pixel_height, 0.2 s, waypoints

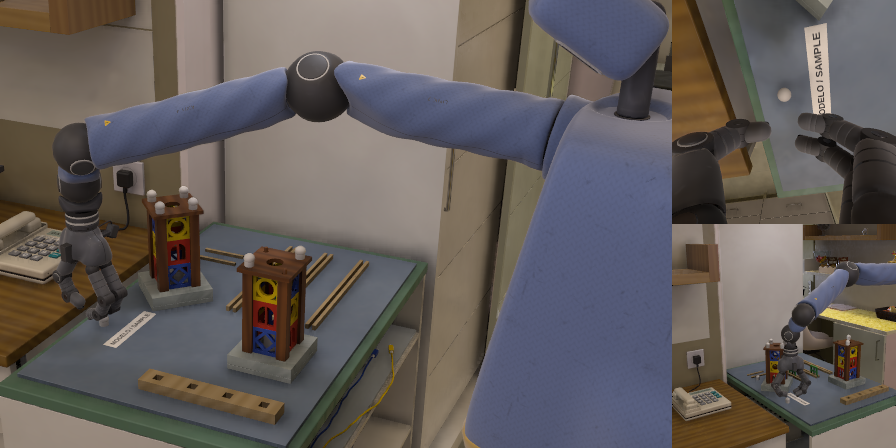R -441 874 1575, 0 100 0, 82 0 -57, 29, tips 0 -27 159, 15 25 160, -15 25 160. Base. Camera 930, 1 39 92, 100 -4 0

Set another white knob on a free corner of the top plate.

R093310050500500500501t500500500i500500500m500500500 B500500500
